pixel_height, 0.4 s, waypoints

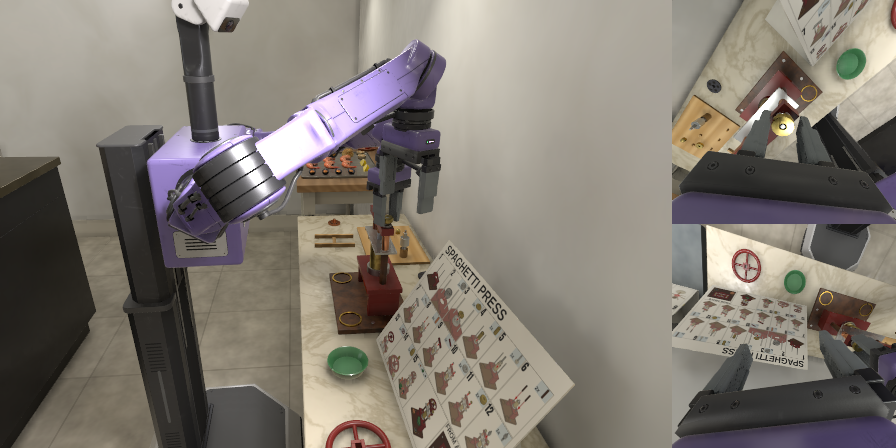R 126 261 700, 0 100 0, -51 0 86, 94. L 125 394 910, 0 100 0, -79 0 -61, 38. Base. Camera 673, 1 41 91, 100 -1 0

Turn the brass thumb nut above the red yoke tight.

R404195412 L386216280500380500500 B500500500
